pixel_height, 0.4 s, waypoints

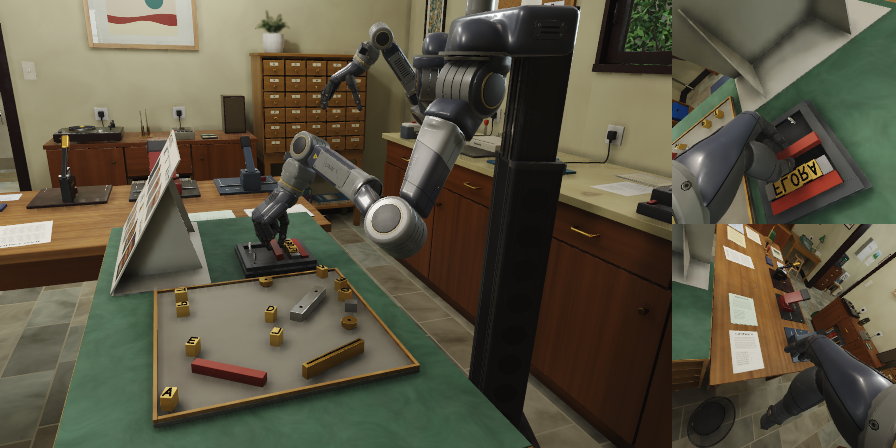R 20 134 1557, 0 100 0, -96 0 29, 96, tips 15 -12 123, 21 106 124, 4 106 125, -13 107 122, -28 104 102. L -136 406 1050, 13 98 11, 93 -16 32, 3, tips 15 -34 124, 16 -60 125, 7 -45 63, -10 -43 55, -22 -42 51. Base. Camera 446, 1 32 95, 100 -2 0

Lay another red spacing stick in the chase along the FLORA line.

R341105312500499500500t500500500 L274245038500500500497t502486496i502514495m500500500r500500500l500500500 B500499500
